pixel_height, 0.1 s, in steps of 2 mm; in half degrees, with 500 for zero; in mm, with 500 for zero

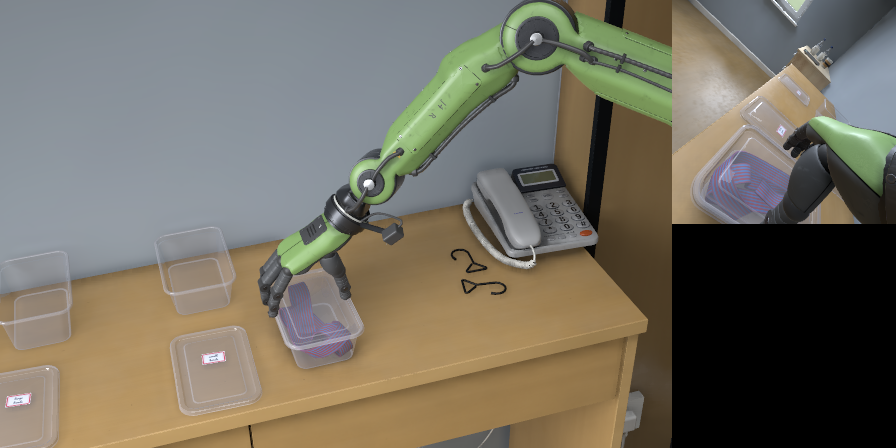R -82 867 1125, -5 99 12, -96 -2 -27, 93, tips 15 -10 123, 21 101 125, 4 96 125, -13 100 121. Camera 1717, -3 55 84, 100 5 0

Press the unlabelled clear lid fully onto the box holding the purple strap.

R311303421500500498485t502511502i500500501m500511501r500501500
